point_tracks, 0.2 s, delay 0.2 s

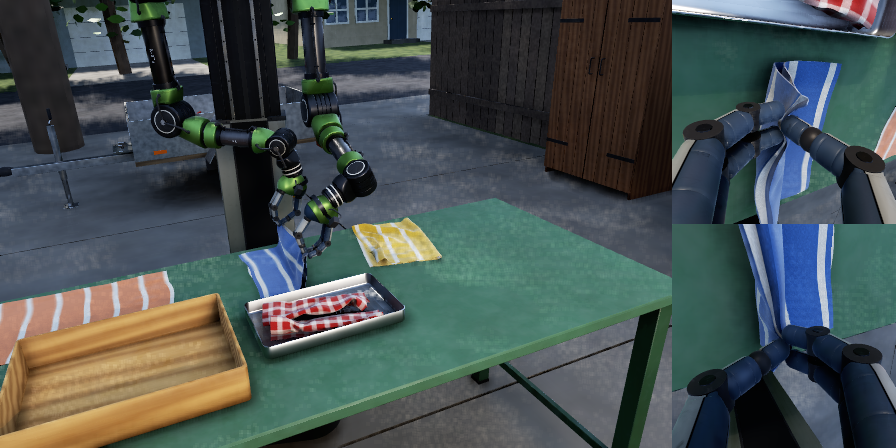R -165 -8 1522, -31 94 14, -86 -21 -46, 0, tips 0 -4 143, 12 7 145, -12 8 145. L -76 70 1324, -35 91 24, -86 -21 -46, 0, tips 0 6 142, 12 -8 145, -12 -7 145. Base. Camera 673, -5 -92 -39
0: (292.1, 182.4, 1.505)
1: (283.1, 221.0, 1.527)
2: (277.1, 219.6, 1.518)
3: (0.000, -0.004, 0.143)
4: (0.012, 0.007, 0.145)
5: (-0.012, 0.008, 0.145)
10: (321.6, 208.0, 1.295)
11: (302.6, 249.2, 1.319)
12: (309.4, 250.6, 1.329)
13: (0.000, 0.006, 0.142)
14: (0.012, -0.008, 0.145)
15: (-0.012, -0.007, 0.145)
base: (0.000, 0.000, 0.000)

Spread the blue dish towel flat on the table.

0: (311.2, 194.3, 1.549)
1: (299.8, 231.6, 1.562)
2: (294.2, 229.7, 1.552)
3: (0.000, 0.005, 0.139)
4: (0.012, -0.001, 0.142)
5: (-0.012, 0.000, 0.142)
10: (344.4, 221.9, 1.333)
11: (321.8, 260.1, 1.353)
12: (328.0, 262.0, 1.362)
13: (0.000, -0.002, 0.139)
14: (0.012, -0.001, 0.141)
15: (-0.012, 0.000, 0.142)
